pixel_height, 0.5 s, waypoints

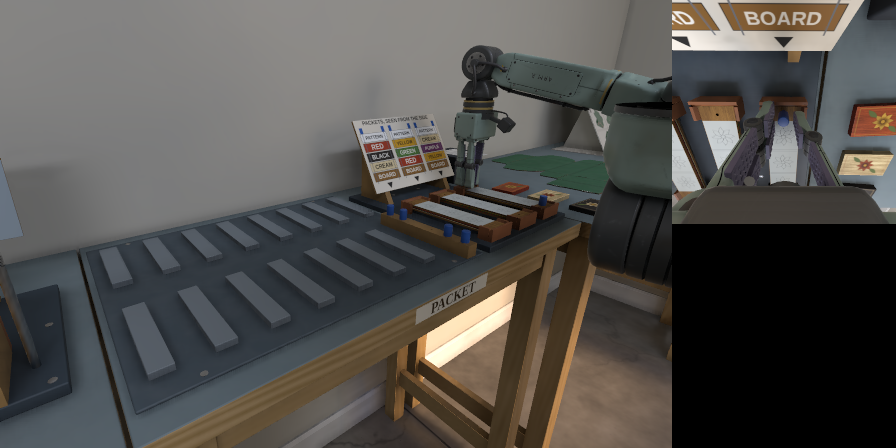R 310 217 859, 0 100 0, 80 0 60, 24. Base. Camera 260, 0 36 93, 100 1 0

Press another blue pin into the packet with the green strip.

R464168068500499500500 B500500500
